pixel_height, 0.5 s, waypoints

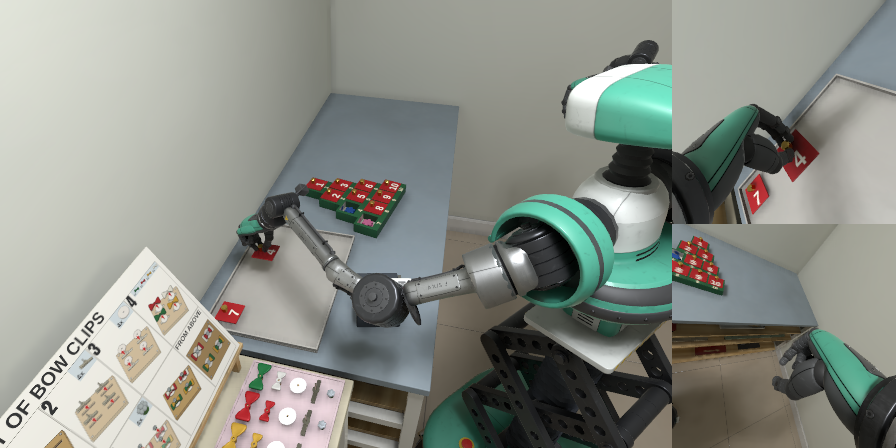R 664 583 1161, 0 100 0, -57 0 82, 10, tips 15 29 124, 15 65 126, 6 44 74, -10 40 66, -22 39 59. L -205 822 886, 0 100 1, 84 0 -54, 8, tips 15 -35 124, 24 -57 125, 6 -58 125, -10 -43 56, -22 -42 51. Base. Camera 928, 0 64 77, 100 0 0

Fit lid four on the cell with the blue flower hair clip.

R572115344500500500501t500500500i500500500m500500500r500500499l500500499 L310211107500512499492t501492498i498504498m500505498r500500500l500500500 B500500500
